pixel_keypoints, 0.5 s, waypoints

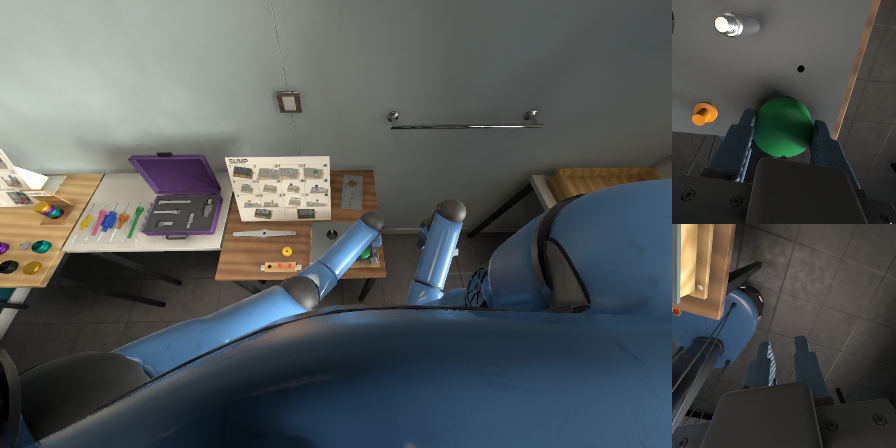R 322 71 838, 0 47 88, 87 -43 23, 22. L 110 102 903, 0 47 88, 100 6 -3, 55. Base. Camera 952, 0 -47 -88

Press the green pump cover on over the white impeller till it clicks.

R599505500 L530520513534539512518538511 B500500500
